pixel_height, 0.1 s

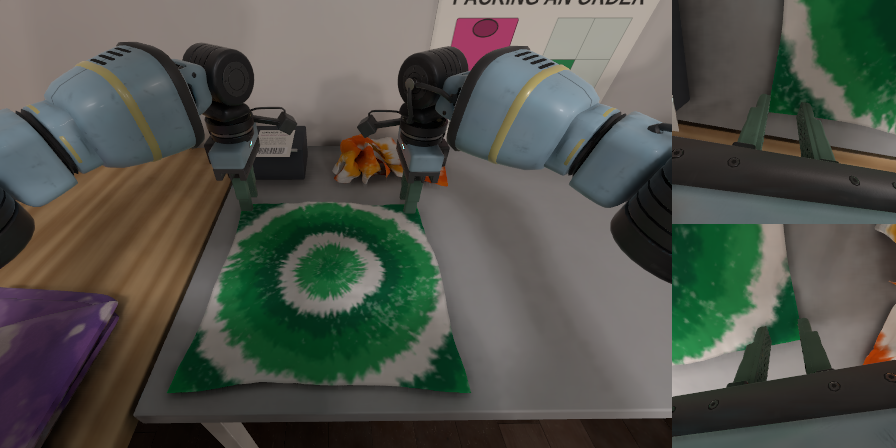R 132 334 438, 0 100 0, -1 0 100, 30. L -159 330 440, 0 100 0, 0 0 -100, 30. Base. Head 0 42. Camera 363, 0 67 74, 100 0 0

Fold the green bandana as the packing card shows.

R406204016500500500500 L249202019500500500500 B500500500
